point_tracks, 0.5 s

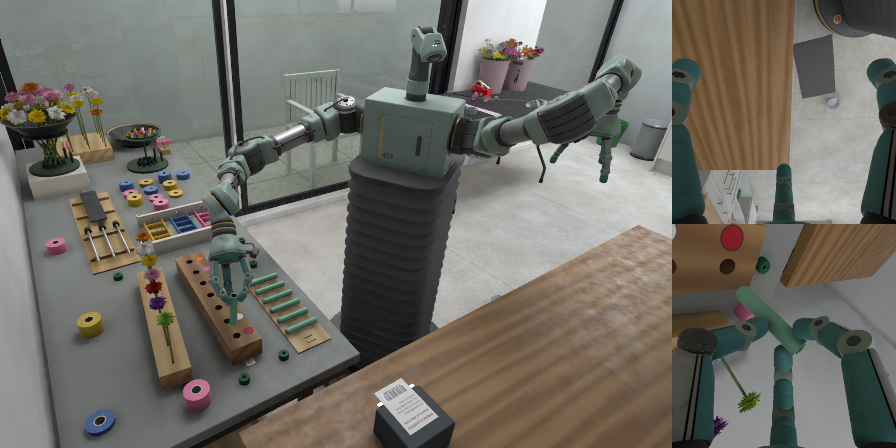R -244 172 1047, 20 93 -30, 32 -35 -88, 22, tips 0 -25 147, 17 8 147, -13 6 146. L 681 -160 1211, -4 86 51, -90 -26 36, 142, tips 0 82 147, 71 -41 147, -71 -41 147. Base. Camera 858, 4 -86 -51
0: (225.1, 247.5, 1.082)
1: (230.4, 297.8, 1.065)
2: (232.4, 294.2, 1.028)
3: (0.000, -0.025, 0.147)
4: (0.017, 0.008, 0.147)
5: (-0.013, 0.006, 0.146)
10: (600.6, 121.0, 1.149)
11: (553.3, 157.9, 1.240)
12: (618.8, 170.5, 1.181)
13: (0.000, 0.082, 0.147)
14: (0.071, -0.041, 0.147)
15: (-0.071, -0.041, 0.147)
base: (0.000, 0.000, 0.000)

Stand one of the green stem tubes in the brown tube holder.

0: (224.0, 254.2, 1.093)
1: (231.4, 303.1, 1.067)
2: (231.7, 300.7, 1.043)
4: (0.011, 0.006, 0.145)
5: (-0.007, 0.006, 0.144)
10: (600.9, 121.2, 1.149)
11: (553.5, 158.0, 1.240)
12: (619.0, 170.7, 1.181)
